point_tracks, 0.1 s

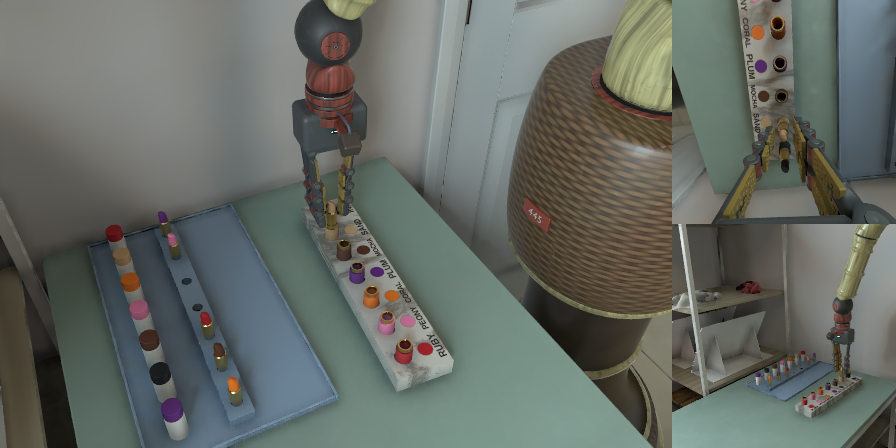R -8 -28 947, 0 74 67, -93 25 -27, 28. Base. Camera 1480, 0 -74 -67
0: (328.9, 138.4, 0.866)
1: (344.3, 200.8, 0.953)
2: (314.8, 208.4, 0.940)
base: (0.000, 0.000, 0.000)

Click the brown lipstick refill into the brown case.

0: (329.3, 118.5, 0.844)
1: (345.1, 184.2, 0.931)
2: (314.9, 191.8, 0.919)
